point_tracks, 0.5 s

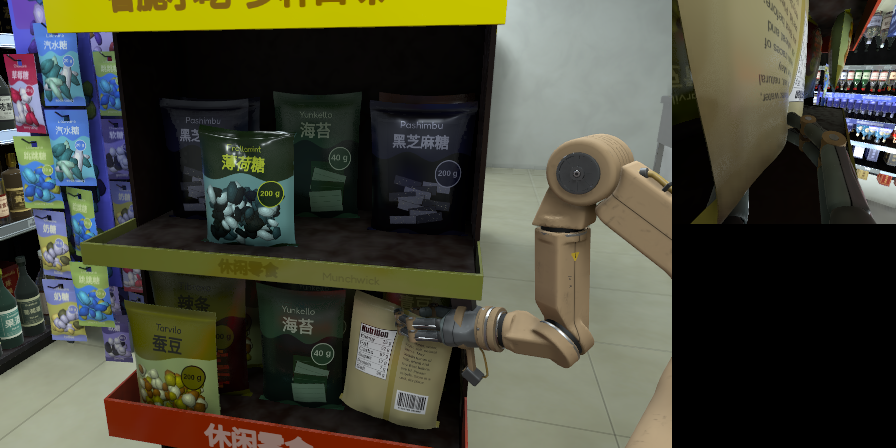R 105 142 788, -78 0 63, -60 30 -74, 0, tips 0 -6 121, 10 8 123, -10 6 123. Camera 1082, 0 -96 -29
0: (478.9, 325.9, 0.712)
1: (407.2, 313.2, 0.796)
2: (400.6, 318.8, 0.781)
3: (0.000, -0.006, 0.121)
4: (0.010, 0.008, 0.123)
5: (-0.010, 0.006, 0.123)

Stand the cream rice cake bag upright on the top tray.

0: (474.3, 330.4, 0.679)
1: (395.9, 311.0, 0.753)
2: (389.5, 317.6, 0.738)
3: (0.000, -0.002, 0.120)
4: (0.010, 0.003, 0.121)
5: (-0.010, 0.003, 0.121)
